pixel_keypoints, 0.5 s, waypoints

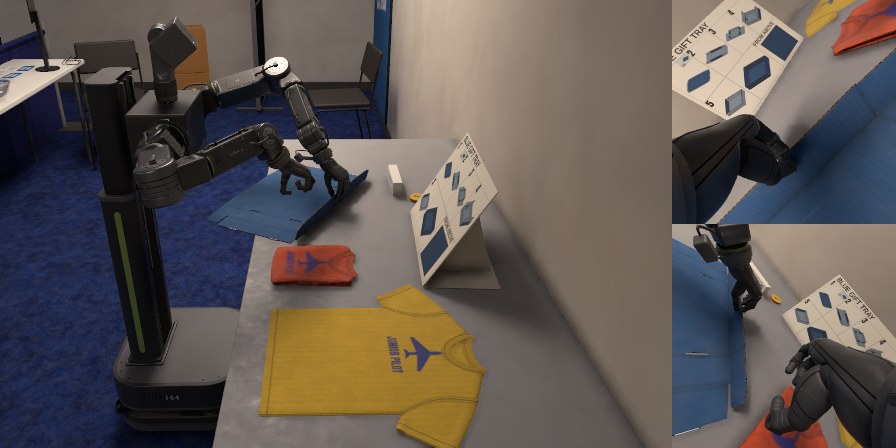R -104 -80 1575, -1 89 46, 93 -16 33, 20, tips 13 17 90, 14 62 91, 5 37 63, -8 34 56, -18 33 50. L -3 -85 1806, -1 89 46, -85 -25 47, 0, tips 13 -34 104, 17 -44 105, 7 -44 104, -10 -43 103, -23 -50 91. Base. Camera 808, 1 -89 -46

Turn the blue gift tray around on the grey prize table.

R460392500453456499469453501t500500500i499499500m500500500r500500500l500499500 L511398517507450515514452517t500476488i499515493m498509494r501504499l500500500 B500500500
